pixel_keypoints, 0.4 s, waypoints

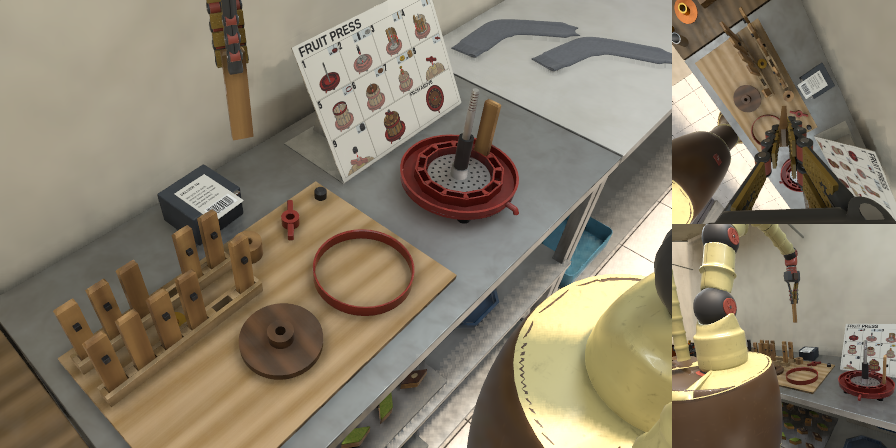R -141 -230 827, -1 69 72, -32 -68 66, 11. Base. Camera 884, 1 -69 -72

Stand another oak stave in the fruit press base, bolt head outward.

R484146628486263618483250613 B500500500
